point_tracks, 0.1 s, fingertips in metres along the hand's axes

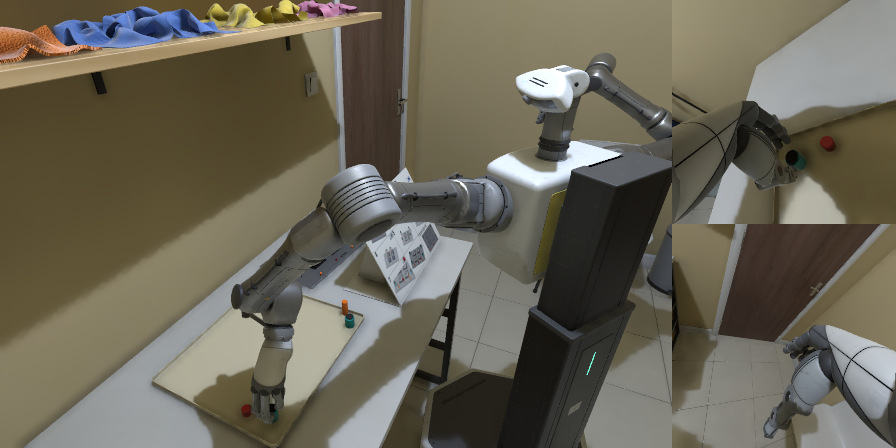R 802 -368 1503, 5 87 49, -46 -42 78, 104, tips 9 -10 133, 25 112 135, 7 113 135, -11 113 131. L -142 387 884, 5 87 49, 17 -49 85, 36, tips 14 -25 134, 25 -76 135, 7 -77 135, -11 -43 71. Base. Camera 819, -5 -87 -49
0: (560.6, 89.3, 1.444)
1: (568.5, 126.8, 1.454)
2: (539.0, 119.2, 1.551)
3 thumb: (0.009, -0.010, 0.133)
4 index: (0.025, 0.112, 0.135)
5 middle: (0.007, 0.113, 0.135)
6 ring: (-0.011, 0.113, 0.131)
10: (262.0, 363.2, 0.825)
11: (273.5, 391.1, 0.908)
12: (265.5, 413.4, 0.861)
13 thumb: (0.014, -0.025, 0.134)
14 index: (0.025, -0.076, 0.135)
15 middle: (0.007, -0.077, 0.135)
16 ring: (-0.011, -0.043, 0.071)
base: (0.000, 0.000, 0.000)

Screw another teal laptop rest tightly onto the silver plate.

0: (560.6, 89.3, 1.444)
1: (568.4, 126.9, 1.454)
2: (538.9, 119.3, 1.551)
10: (262.4, 367.8, 0.832)
11: (273.8, 395.1, 0.915)
12: (265.8, 417.5, 0.867)
13 thumb: (0.014, -0.024, 0.134)
15 middle: (0.007, -0.078, 0.135)
